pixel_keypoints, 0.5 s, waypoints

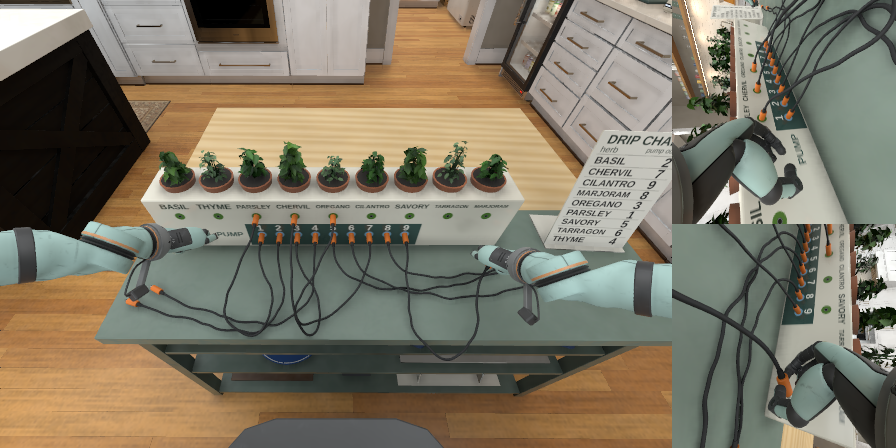R 344 88 653, 42 25 87, -72 -49 49, 2, tips 14 29 89, 15 49 91, 6 38 52. L -304 43 642, -28 15 95, -89 33 -32, 8, tips 15 -25 91, 15 -54 91, 5 -37 62. Base. Head 0 45. Camera 1411, 0 -65 -76

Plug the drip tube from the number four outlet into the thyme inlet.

R604524489602538510595534500t502505497i502493496m500500500 L324559547321572520333560527t500499500i500500501m499500500 B500500500
